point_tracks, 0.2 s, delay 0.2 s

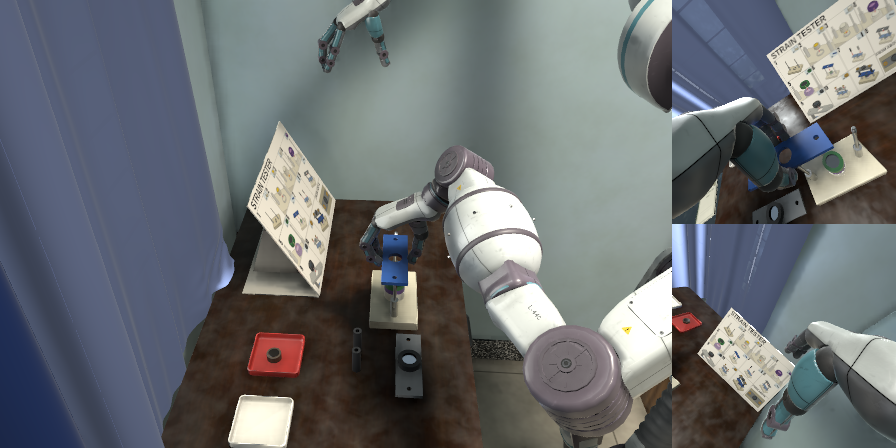R 49 -390 1398, 2 81 59, -99 11 -12, 119, tips 21 -14 152, 30 130 154, 6 130 155. L 125 66 1227, 1 81 59, 100 5 -8, 49, tips 22 -23 153, 34 -92 155, 9 -92 154. Base. Camera 976, -2 -81 -59
0: (355.2, 10.5, 1.327)
1: (383.2, 59.2, 1.406)
2: (326.6, 63.6, 1.389)
3: (0.021, -0.014, 0.152)
4: (0.030, 0.130, 0.154)
5: (0.006, 0.130, 0.155)
10: (397.2, 207.7, 1.156)
11: (410.3, 255.2, 1.224)
12: (377.7, 253.5, 1.230)
13: (0.022, -0.023, 0.153)
14: (0.034, -0.092, 0.155)
15: (0.009, -0.092, 0.154)
base: (0.000, 0.000, 0.000)

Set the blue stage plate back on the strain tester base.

0: (355.5, 10.1, 1.326)
1: (383.4, 58.9, 1.405)
2: (326.8, 63.3, 1.389)
10: (390.1, 191.0, 1.205)
11: (399.4, 237.4, 1.274)
12: (374.8, 236.0, 1.278)
13: (0.022, -0.038, 0.150)
14: (0.033, -0.084, 0.153)
15: (0.009, -0.085, 0.152)
